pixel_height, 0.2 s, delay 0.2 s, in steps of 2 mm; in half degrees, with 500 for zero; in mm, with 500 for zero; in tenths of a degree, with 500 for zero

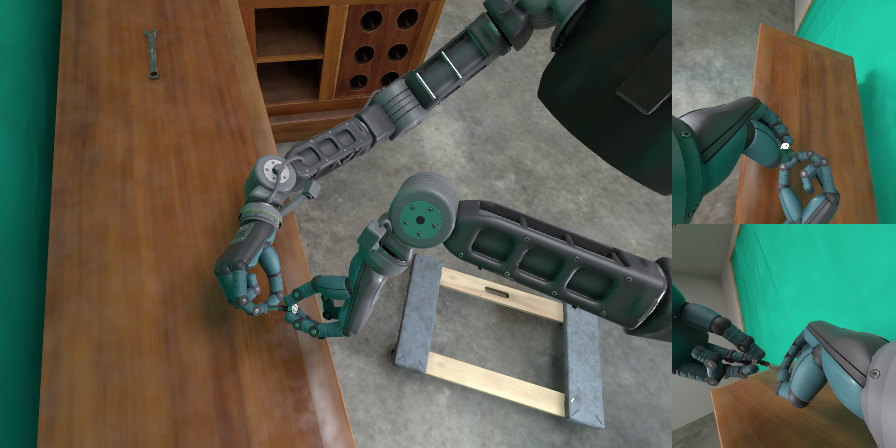R -28 573 184, 33 42 -85, -62 -58 -53, 0, tips 18 35 106, 20 50 107, 6 45 63, -10 43 56. L 13 542 188, -82 56 11, -31 -61 73, 5, tips 15 -37 124, 23 -56 125, 6 -58 125, -10 -40 63. Base. Camera 1629, 11 85 51, 99 -13 0

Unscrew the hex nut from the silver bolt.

R263315528t503518491i505480481m500500500r500500500 L294308544577447490495t501487496i499505498m500506497r500500495 B500500500
